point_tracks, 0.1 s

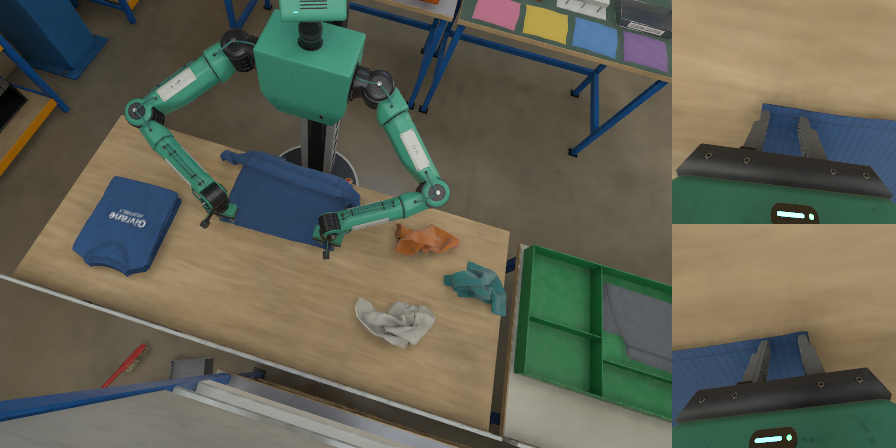R -437 -22 1382, -7 37 93, -97 -26 2, 39. L -36 81 1371, -7 37 93, -96 -28 4, 39. Base. Camera 2123, 8 -37 -93
0: (219.2, 205.2, 1.271)
1: (233.3, 219.5, 1.382)
2: (219.3, 215.8, 1.383)
10: (327.5, 232.9, 1.260)
11: (318.8, 241.1, 1.373)
12: (333.1, 245.4, 1.370)
base: (0.000, 0.000, 0.000)

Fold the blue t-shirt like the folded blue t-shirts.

0: (219.2, 204.9, 1.271)
1: (233.0, 219.3, 1.382)
2: (219.7, 215.8, 1.383)
10: (327.6, 232.8, 1.260)
11: (318.9, 241.1, 1.372)
12: (333.1, 245.4, 1.370)
